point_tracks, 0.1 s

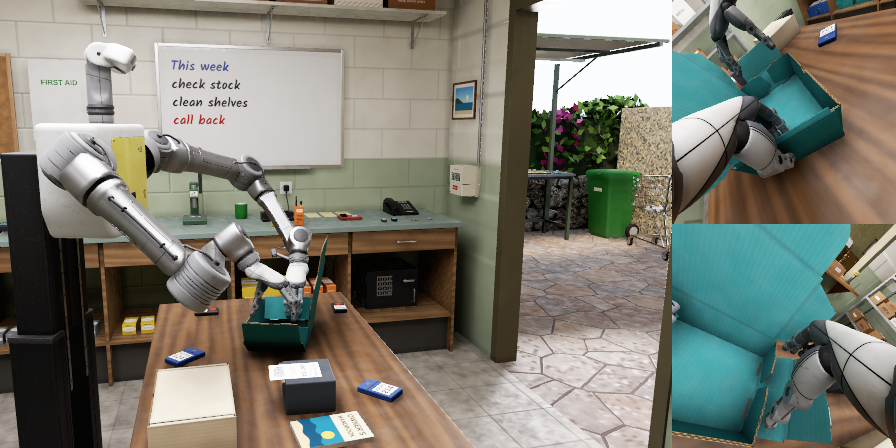R -167 244 1519, 1 98 18, 97 3 -24, 103, tips 9 -10 133, 24 108 136, 7 112 136, -11 113 131. L -141 273 1768, -1 99 17, 1 -17 99, 33, tips 16 -36 133, 25 -84 135, 6 -87 135, -12 -85 131. Base. Camera 619, 0 -98 -17
0: (272.8, 269.6, 1.498)
1: (253.0, 310.4, 1.534)
2: (295.4, 313.7, 1.504)
3: (0.009, -0.010, 0.133)
4: (0.024, 0.108, 0.136)
5: (0.007, 0.112, 0.136)
6: (-0.011, 0.113, 0.131)
10: (290.7, 271.9, 1.748)
11: (291.6, 305.7, 1.794)
12: (290.1, 311.1, 1.742)
13: (0.016, -0.036, 0.133)
14: (0.025, -0.084, 0.135)
15: (0.006, -0.087, 0.135)
16: (-0.012, -0.085, 0.131)
base: (0.000, 0.000, 0.000)

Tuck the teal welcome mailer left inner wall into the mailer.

0: (272.8, 269.7, 1.498)
1: (253.1, 310.4, 1.534)
2: (295.4, 313.7, 1.504)
4: (0.025, 0.112, 0.134)
10: (290.6, 271.6, 1.744)
11: (291.4, 306.0, 1.785)
12: (290.2, 310.1, 1.745)
13: (0.017, -0.040, 0.132)
14: (0.025, -0.082, 0.135)
15: (0.006, -0.086, 0.135)
